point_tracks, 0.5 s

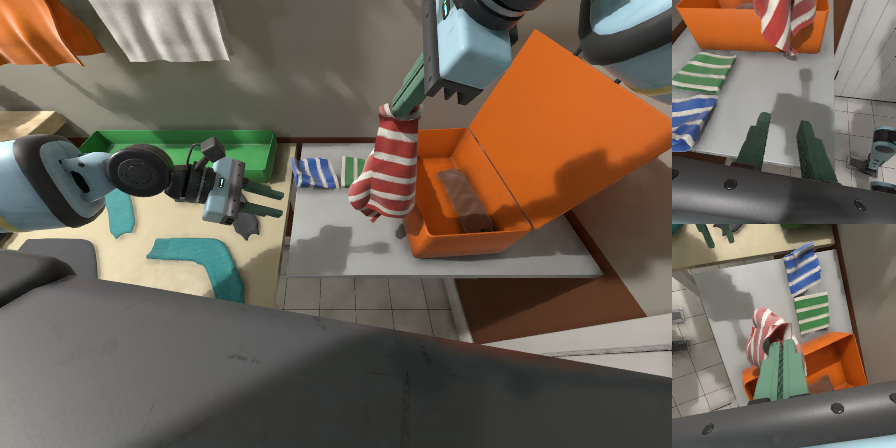R 88 -158 293, -25 18 95, 4 -98 19, 2. L -121 -40 454, 80 20 57, 2 93 -36, 29. Base. Head 9 57. Camera 1301, 0 -54 -84
0: (483.0, -1.8, 0.178)
1: (402.6, 109.5, 0.291)
2: (402.3, 94.8, 0.295)
10: (208.9, 185.7, 0.386)
11: (274.3, 214.2, 0.445)
12: (276.1, 192.4, 0.463)
base: (0.000, 0.000, 0.000)
head: (0.160, 0.999)

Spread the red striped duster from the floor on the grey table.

0: (487.8, -19.3, 0.171)
1: (406.9, 100.3, 0.285)
2: (402.6, 86.1, 0.287)
10: (208.8, 187.0, 0.394)
11: (274.5, 214.2, 0.445)
12: (276.4, 191.1, 0.464)
head: (0.160, 0.998)
